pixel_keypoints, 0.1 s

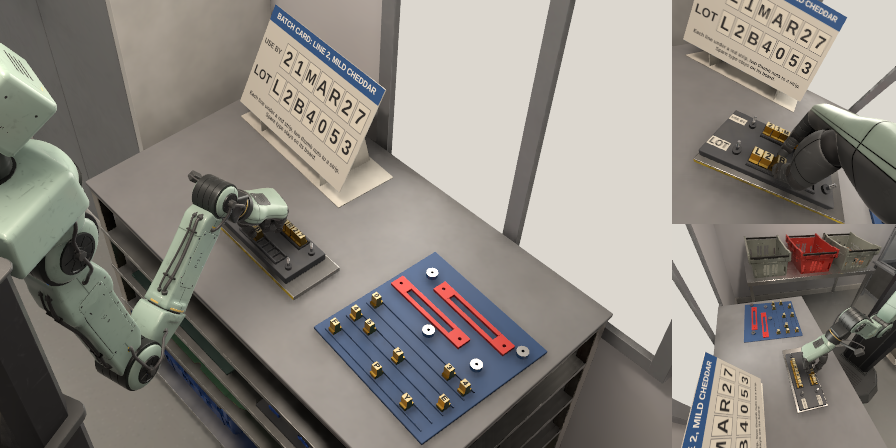R -169 11 1898, -12 56 82, 81 -42 41, 2, tips 20 40 148, 22 68 150, 8 54 75, -13 52 67. Camera 2249, 0 -68 -73

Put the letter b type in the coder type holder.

R425459500420509501426505499t501511497i502489496m500500500r500500500
